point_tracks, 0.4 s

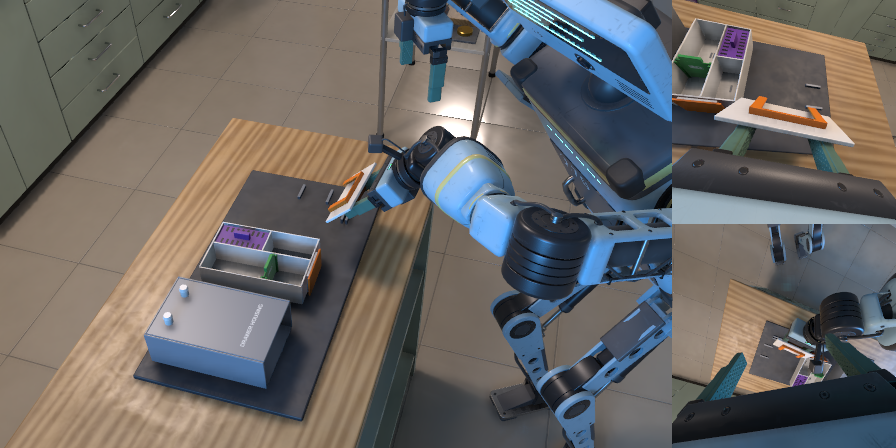R 140 -248 1178, 1 72 70, 31 66 -68, 110. L 42 -48 1309, -64 33 69, 37 -66 66, 69. Base. Camera 981, -1 -72 -70
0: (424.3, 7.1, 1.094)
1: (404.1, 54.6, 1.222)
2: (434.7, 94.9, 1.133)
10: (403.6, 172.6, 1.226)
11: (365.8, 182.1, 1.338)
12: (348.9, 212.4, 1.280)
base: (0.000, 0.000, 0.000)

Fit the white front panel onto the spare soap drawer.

0: (424.3, 7.0, 1.094)
1: (404.1, 54.5, 1.222)
2: (434.7, 94.8, 1.133)
10: (379.1, 170.7, 1.185)
11: (353.8, 194.6, 1.300)
12: (340.0, 223.6, 1.247)
